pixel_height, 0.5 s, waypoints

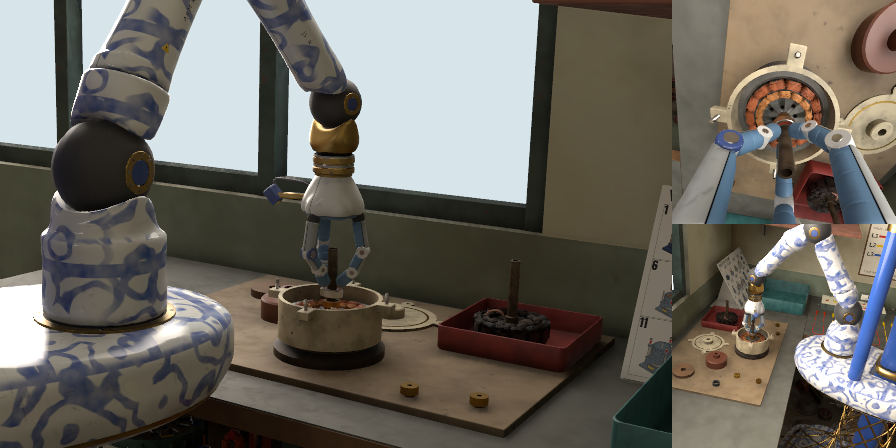R 3 346 1412, 0 100 0, 69 0 72, 13, tips 0 -13 146, 12 7 145, -14 8 146. Base. Camera 473, 1 19 98, 100 -3 0

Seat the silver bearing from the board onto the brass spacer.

R330282117500500500487t500502499i498499500m504498499 B500500500
